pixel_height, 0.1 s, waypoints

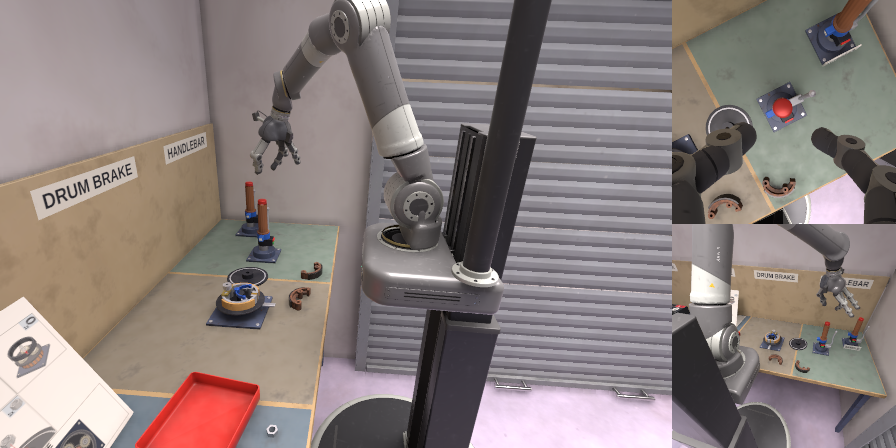R -224 283 1200, -29 94 19, 55 0 83, 50, tips 0 -37 176, 30 124 157, 0 36 178, -30 124 157. Base. Camera 636, 1 38 93, 100 -4 0

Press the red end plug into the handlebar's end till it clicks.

done
